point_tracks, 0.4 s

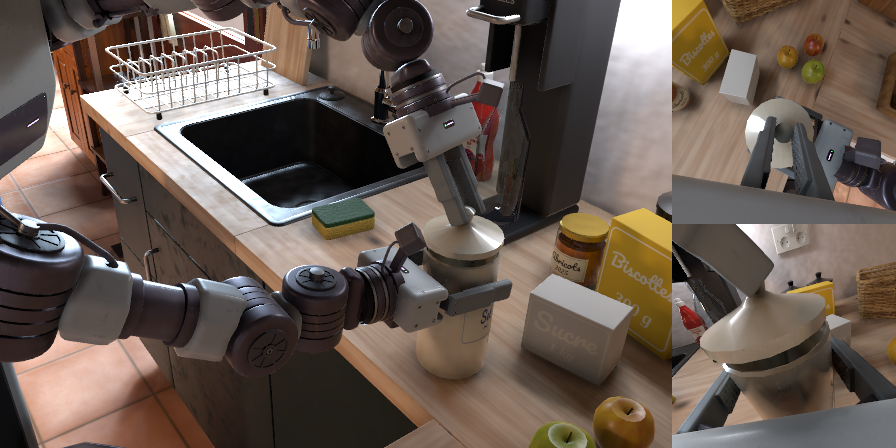R 169 55 832, 85 -15 50, 51 44 -74, 89. L 154 -3 782, 38 92 9, -71 36 -61, 21. Camera 602, 0 -86 -51
0: (393.5, 287.4, 0.772)
1: (444.9, 247.4, 0.873)
2: (503.9, 291.1, 0.792)
10: (430.3, 123.3, 0.771)
11: (458.3, 226.9, 0.770)
12: (479.2, 214.3, 0.795)

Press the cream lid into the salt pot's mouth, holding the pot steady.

0: (393.5, 287.7, 0.772)
1: (447.4, 249.6, 0.868)
2: (501.1, 289.4, 0.795)
10: (430.6, 126.6, 0.772)
11: (463.8, 226.8, 0.777)
12: (474.1, 220.6, 0.789)
